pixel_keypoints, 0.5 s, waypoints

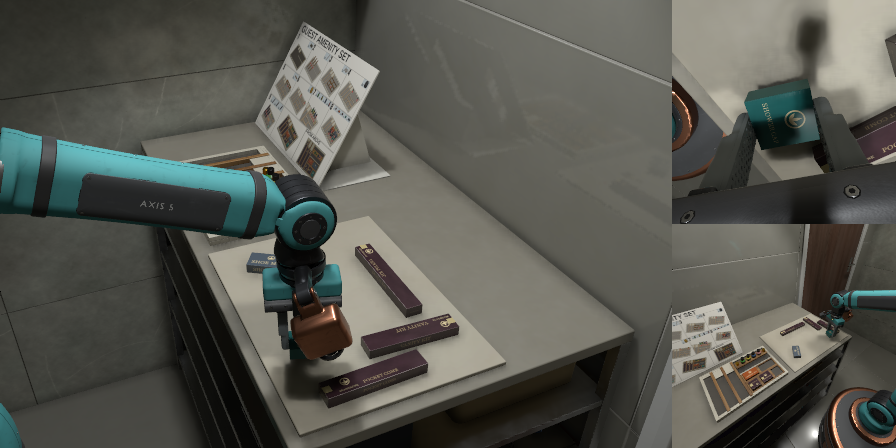R -49 174 1011, 0 85 53, 99 -6 9, 46. Camera 744, 1 -85 -53

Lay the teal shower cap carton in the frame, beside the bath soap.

R422467633408559623443552628
